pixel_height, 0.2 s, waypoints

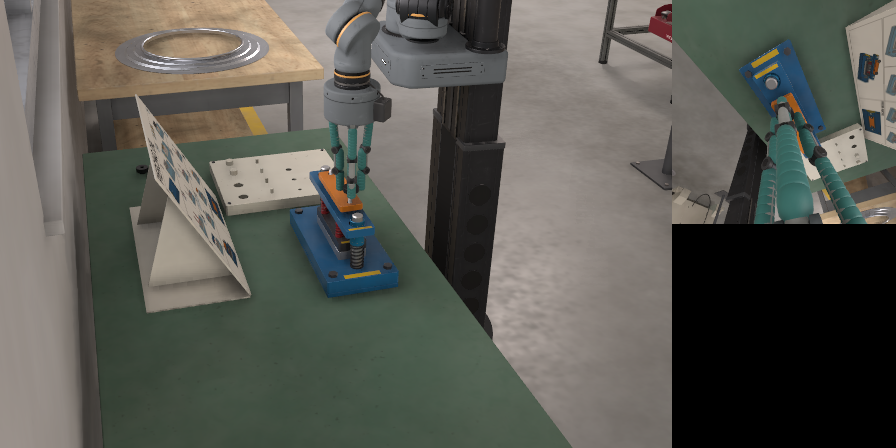R 32 696 1406, 0 100 0, -85 0 -52, 29. Base. Camera 879, 0 48 88, 100 -1 0

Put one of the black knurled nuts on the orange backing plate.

R350187179500500500495 B500500500
